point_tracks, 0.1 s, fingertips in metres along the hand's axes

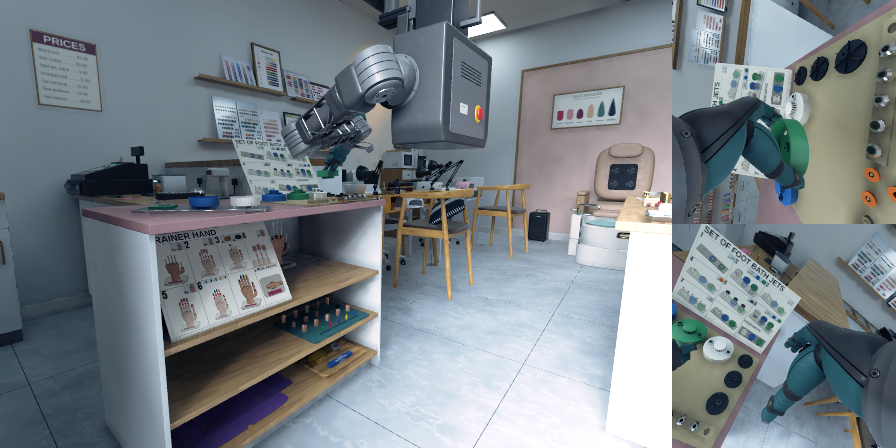R 96 -419 1567, 0 99 15, -76 -9 65, 96, tips 15 -12 123, 21 106 124, 4 106 125, -13 107 122. L -32 -210 1417, -57 82 -2, 23 13 -96, 83, tips 16 2 125, 23 -96 126, 6 -96 125, -11 -43 55. Base. Camera 916, 0 -99 -15
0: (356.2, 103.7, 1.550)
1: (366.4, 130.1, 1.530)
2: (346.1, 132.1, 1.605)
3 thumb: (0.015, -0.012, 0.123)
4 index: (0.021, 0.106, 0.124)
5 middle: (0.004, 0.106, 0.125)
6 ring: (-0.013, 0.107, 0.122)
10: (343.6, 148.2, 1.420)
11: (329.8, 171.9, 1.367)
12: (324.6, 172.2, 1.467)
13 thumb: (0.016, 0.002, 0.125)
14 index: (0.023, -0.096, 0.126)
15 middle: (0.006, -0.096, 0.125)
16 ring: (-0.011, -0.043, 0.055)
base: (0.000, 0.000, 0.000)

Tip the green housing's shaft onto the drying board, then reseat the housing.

0: (356.2, 103.6, 1.550)
1: (366.4, 130.0, 1.530)
2: (346.1, 132.0, 1.605)
10: (339.9, 146.9, 1.415)
11: (329.3, 173.1, 1.375)
12: (324.9, 173.2, 1.460)
13 thumb: (0.017, -0.026, 0.125)
14 index: (0.022, -0.079, 0.127)
15 middle: (0.006, -0.080, 0.124)
